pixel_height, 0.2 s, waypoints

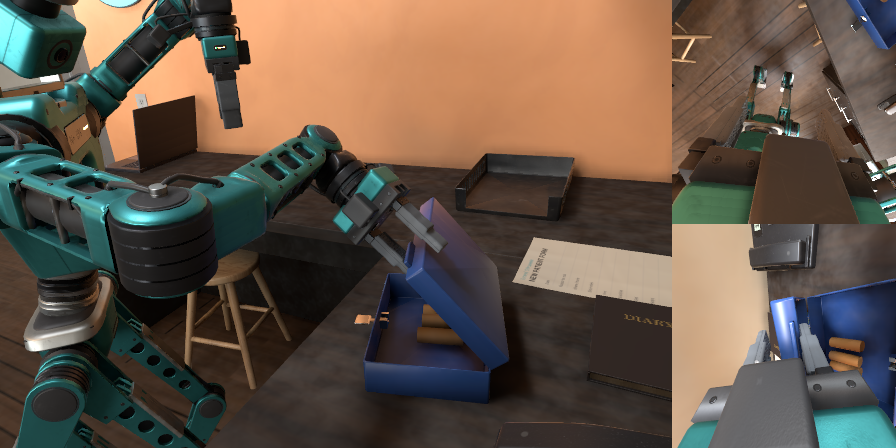R 91 290 557, 64 60 -48, -61 78 15, 42. L -188 128 801, 0 100 0, 28 0 -96, 94. Camera 484, -3 39 92, 100 8 0

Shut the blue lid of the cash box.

R399268172496502491499 L229115355
